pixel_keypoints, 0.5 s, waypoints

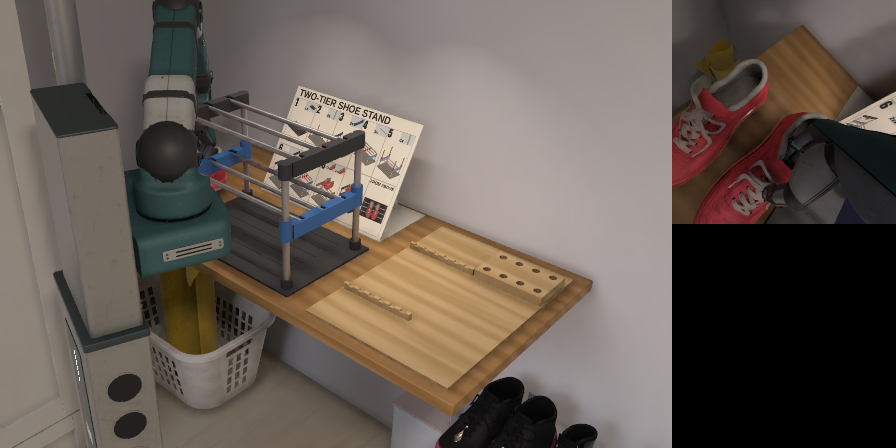R -382 -153 1973, -41 91 -1, 52 25 82, 21, tips 16 20 124, 23 57 126, 6 54 125. Base. Camera 929, 2 -88 -48

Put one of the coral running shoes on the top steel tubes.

R368243453345305456352311449t499514497i499493497m500494497 B500500500
